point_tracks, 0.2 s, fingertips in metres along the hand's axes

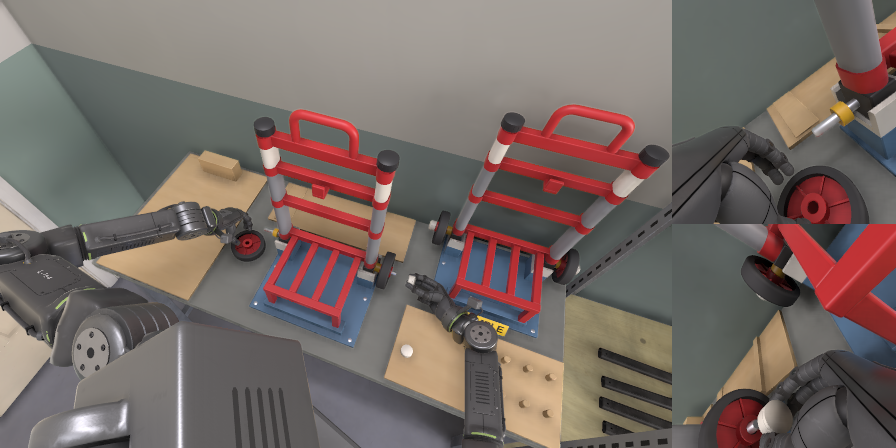R 186 144 887, -90 -39 19, 33 -31 89, 18, tips 12 22 104, 21 54 105, 4 51 104, -9 36 47, -19 35 43. L -254 28 972, 13 60 79, -37 77 -52, 39, tips 12 -14 104, 20 -65 106, 5 -65 105, -8 -33 55, -18 -33 50. Base. Camera 890, 0 -56 -83
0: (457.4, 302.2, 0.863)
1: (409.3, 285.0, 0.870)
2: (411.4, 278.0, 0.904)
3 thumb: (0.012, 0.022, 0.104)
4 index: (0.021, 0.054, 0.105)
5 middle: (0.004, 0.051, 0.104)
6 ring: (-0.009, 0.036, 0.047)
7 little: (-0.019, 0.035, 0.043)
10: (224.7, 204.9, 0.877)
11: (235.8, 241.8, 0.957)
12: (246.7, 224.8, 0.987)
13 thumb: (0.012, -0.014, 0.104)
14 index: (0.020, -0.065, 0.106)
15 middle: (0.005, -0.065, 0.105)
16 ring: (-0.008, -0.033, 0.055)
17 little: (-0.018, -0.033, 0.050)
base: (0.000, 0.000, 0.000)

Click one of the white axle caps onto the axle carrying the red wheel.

0: (463.2, 303.6, 0.837)
1: (411.7, 290.2, 0.865)
2: (413.6, 285.5, 0.885)
3 thumb: (0.013, 0.037, 0.100)
4 index: (0.019, 0.047, 0.103)
5 middle: (0.004, 0.044, 0.101)
6 ring: (-0.009, 0.036, 0.046)
7 little: (-0.018, 0.035, 0.043)
10: (224.7, 204.8, 0.877)
11: (235.7, 241.8, 0.957)
12: (246.7, 224.8, 0.987)
13 thumb: (0.012, -0.013, 0.104)
14 index: (0.020, -0.064, 0.106)
16 ring: (-0.008, -0.034, 0.055)
